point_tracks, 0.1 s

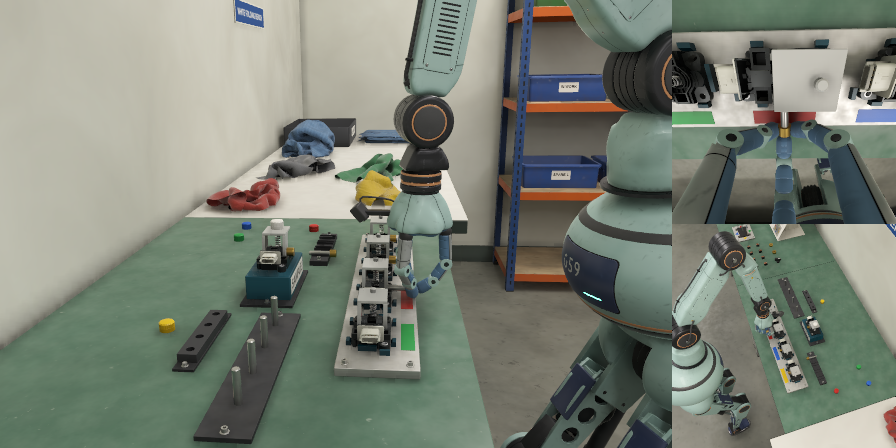R 125 95 884, 1 96 26, 60 -22 77, 7, tips 0 -14 146, 13 8 147, -4 3 143. Base. Camera 364, -2 -96 -27
0: (418.8, 209.0, 0.852)
1: (412.0, 287.5, 0.873)
2: (420.6, 282.3, 0.894)
3: (0.000, -0.014, 0.146)
4: (0.013, 0.008, 0.147)
5: (-0.004, 0.003, 0.143)
base: (0.000, 0.000, 0.000)

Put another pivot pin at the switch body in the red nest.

0: (414.3, 208.5, 0.852)
1: (408.7, 286.3, 0.876)
2: (415.2, 282.4, 0.892)
3: (0.000, -0.002, 0.141)
4: (0.003, -0.006, 0.139)
5: (-0.002, 0.002, 0.141)
